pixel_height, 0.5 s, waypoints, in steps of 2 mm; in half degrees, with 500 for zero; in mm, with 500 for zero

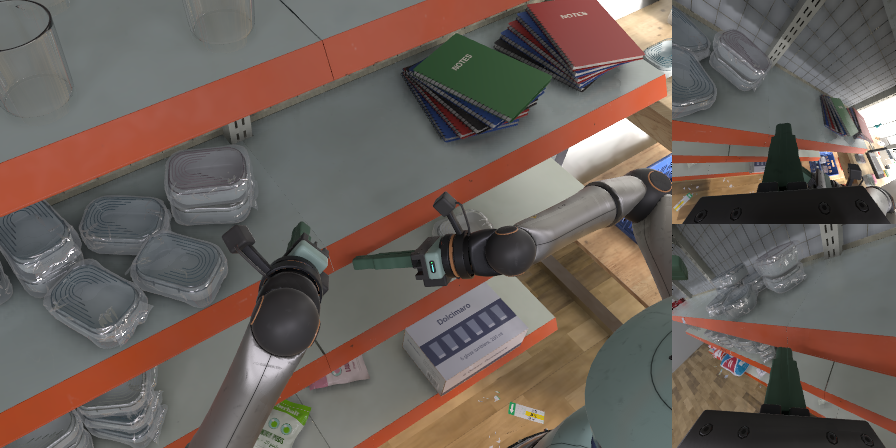R 42 815 570, -88 43 21, 42 48 77, 0. L -46 678 522, 2 49 87, 64 -68 37, 0. Camera 1847, 0 78 62, 100 0 0

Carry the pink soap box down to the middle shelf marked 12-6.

R308190556504516490500 L188206580501524538501
